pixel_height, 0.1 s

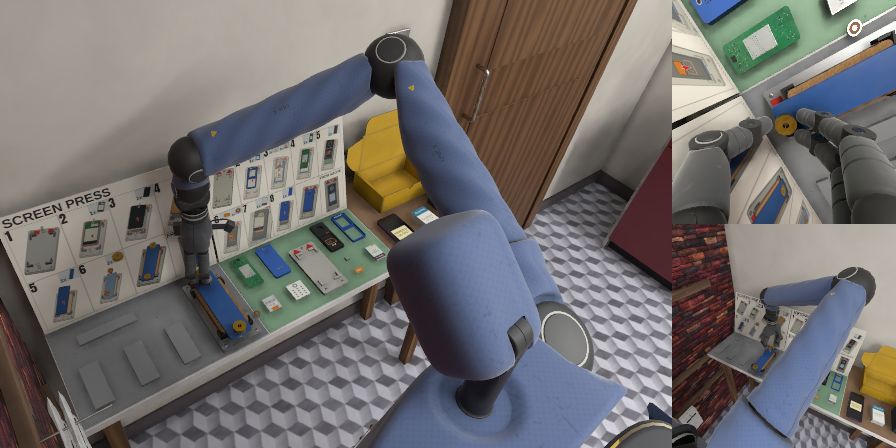R -236 994 861, 1 100 0, 9 0 -100, 30, tips 0 -27 176, 15 25 178, -15 25 178. Base. Camera 1057, 6 69 73, 100 -9 0

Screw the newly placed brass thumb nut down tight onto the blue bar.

R200268064499449501499t500501500i500500500m500500500
